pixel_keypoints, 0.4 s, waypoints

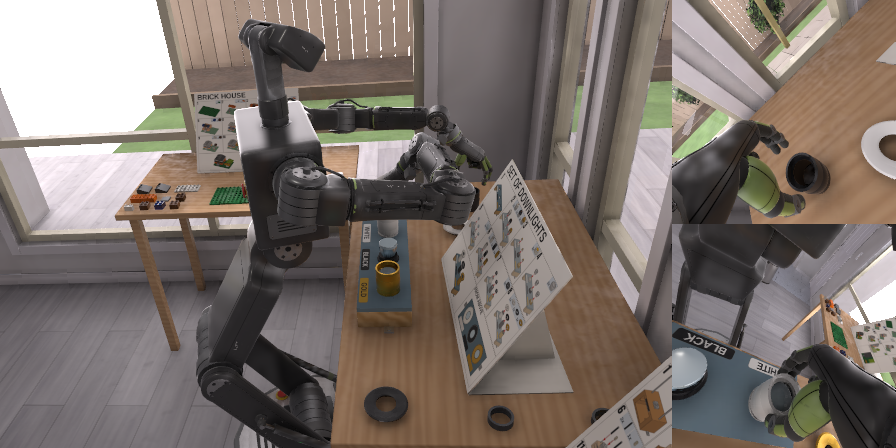R 141 -29 1572, 9 86 51, -95 -7 29, 51, tips 15 12 124, 24 78 125, 7 79 125, -10 40 65, -21 39 58. L 419 -138 1759, 8 85 53, -97 -6 24, 66, tips 15 -7 125, 24 -88 126, 6 -87 126, -10 -40 66, -22 -39 60. Base. Camera 1752, -8 -85 -52

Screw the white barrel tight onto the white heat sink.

R547425502555489494544476509t501521497i499489499m499487497r500500496l501501496 L634380500620432500645433501t500500500i500500500m500500500r500500500l500500500 B500500500
